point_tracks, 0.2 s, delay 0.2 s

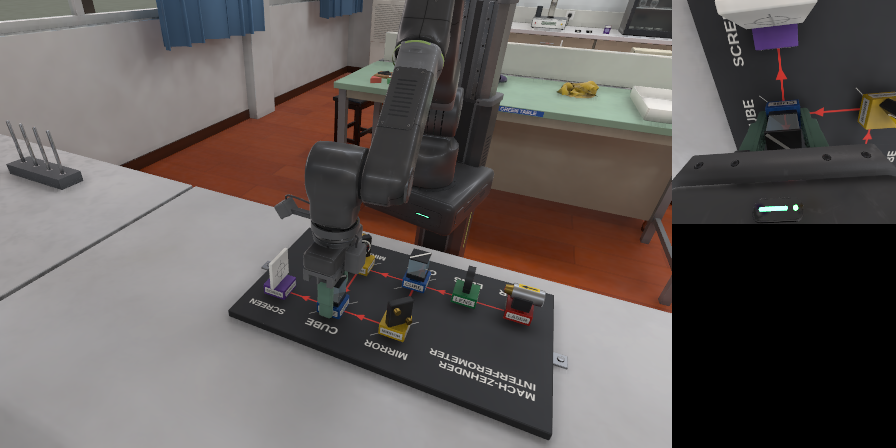R -5 122 662, -3 85 53, 42 -47 78, 40. Camera 486, 3 -85 -53
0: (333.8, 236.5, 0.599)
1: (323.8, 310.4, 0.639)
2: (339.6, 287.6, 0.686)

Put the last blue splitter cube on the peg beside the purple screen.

0: (333.7, 237.3, 0.601)
1: (321.7, 313.8, 0.635)
2: (341.2, 285.8, 0.692)
